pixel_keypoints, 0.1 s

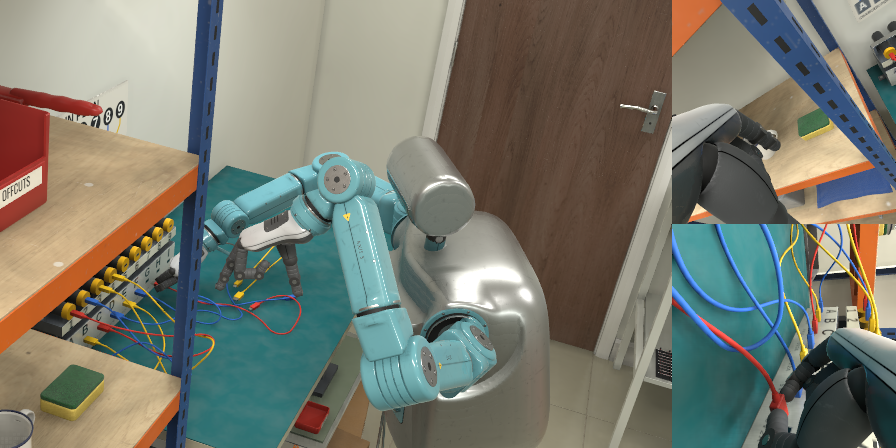R -403 141 2060, -74 53 42, -25 35 -90, 5, tips 18 33 107, 18 59 109, 6 45 62. L -117 95 1374, -14 88 46, 99 9 14, 72, tips 15 12 123, 16 -105 124, 6 -44 74. Base. Camera 1938, 14 -88 -46

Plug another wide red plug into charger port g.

R357550498324588498320593501t500510495i502489493m500500500 L431488500453595500391588500t500500500i500500500m500500500 B500500500
